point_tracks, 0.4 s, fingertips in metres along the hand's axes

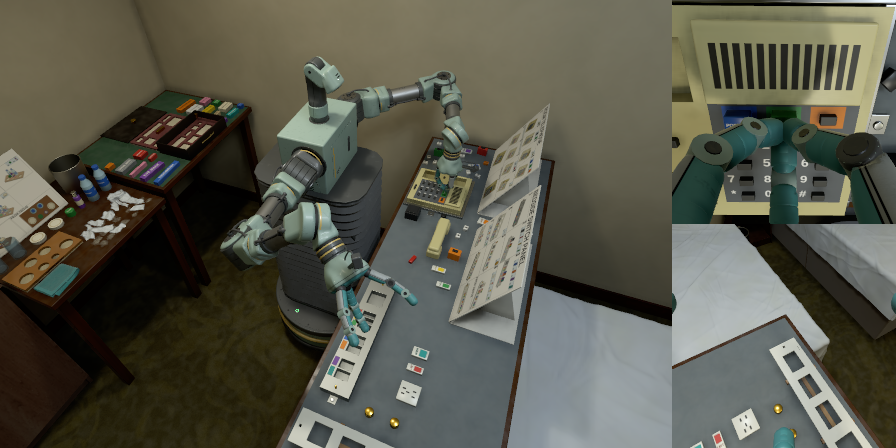R 79 192 851, 54 83 -17, -82 56 13, 142, tips 0 -82 147, 71 41 147, -71 41 147. L 424 -141 1664, 6 70 71, 11 71 -70, 0, tips 0 6 147, 6 -4 147, -7 -4 147. Base. Camera 1182, -6 -70 -71
0: (342.4, 269.0, 0.871)
1: (410.0, 298.6, 0.840)
2: (341.4, 342.1, 0.862)
3 thumb: (0.000, -0.082, 0.147)
4 index: (0.071, 0.041, 0.147)
5 middle: (-0.071, 0.041, 0.147)
10: (449.4, 161.5, 1.578)
11: (446.0, 188.1, 1.657)
12: (444.5, 184.7, 1.671)
13 thumb: (0.000, 0.006, 0.147)
14 index: (0.006, -0.004, 0.147)
15 middle: (-0.007, -0.004, 0.147)
base: (0.000, 0.000, 0.000)

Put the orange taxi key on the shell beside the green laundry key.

0: (341.0, 268.6, 0.871)
1: (408.6, 298.1, 0.840)
2: (340.1, 341.7, 0.861)
10: (449.5, 158.6, 1.569)
11: (446.1, 185.5, 1.648)
12: (444.6, 182.2, 1.662)
13 thumb: (0.000, -0.003, 0.142)
14 index: (-0.005, 0.003, 0.140)
15 middle: (0.004, 0.002, 0.141)
